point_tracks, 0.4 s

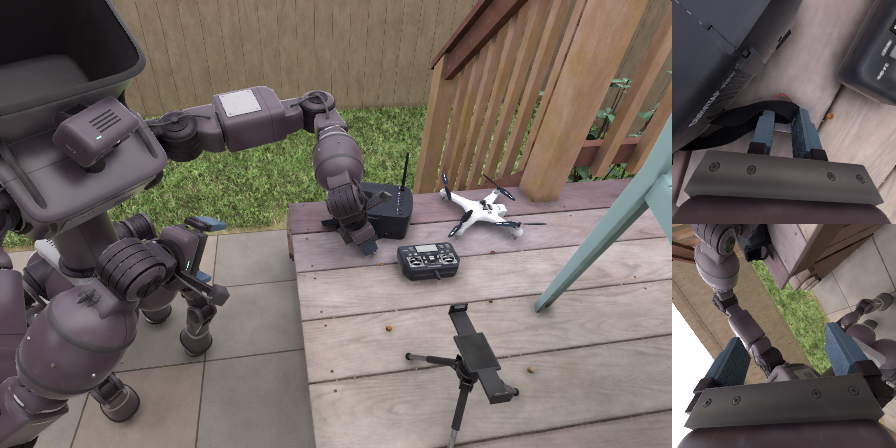R -234 47 726, 30 -9 95, -33 92 19, 93. L 81 54 1046, 35 61 71, 40 59 -70, 24. Camera 1483, 2 -78 -63
0: (158.0, 261.5, 0.612)
1: (214.1, 220.3, 0.715)
2: (197.4, 277.4, 0.737)
10: (351.1, 215.0, 0.960)
11: (370.0, 249.0, 1.030)
12: (362.3, 238.3, 1.061)

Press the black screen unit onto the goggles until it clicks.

0: (157.7, 261.3, 0.612)
1: (213.9, 220.0, 0.715)
2: (197.2, 277.2, 0.737)
10: (352.1, 217.3, 0.963)
11: (373.1, 253.8, 1.025)
12: (361.4, 237.8, 1.072)
